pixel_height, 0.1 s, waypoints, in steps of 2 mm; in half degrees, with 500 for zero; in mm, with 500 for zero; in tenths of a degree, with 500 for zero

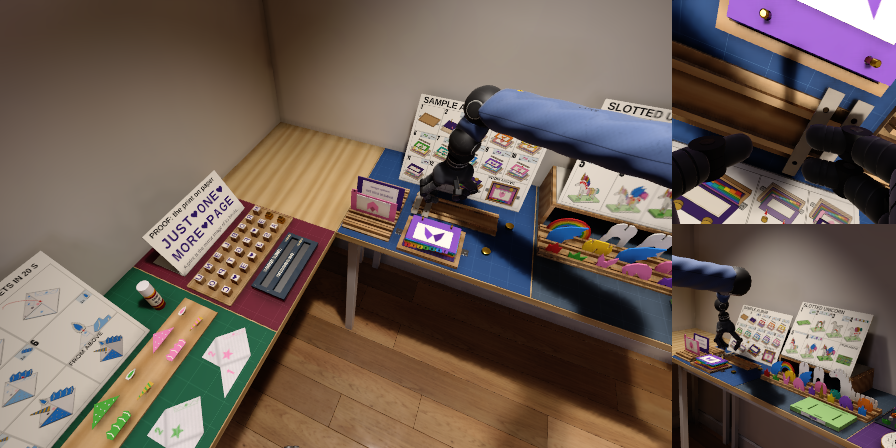R 342 733 750, 8 97 22, -99 5 11, 42, tips 0 -38 164, 15 27 160, -15 26 160. Base. Camera 1588, 0 75 66, 100 1 0

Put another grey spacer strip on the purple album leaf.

R431194419477535512487t500511494i500498500m500497499 B500500500
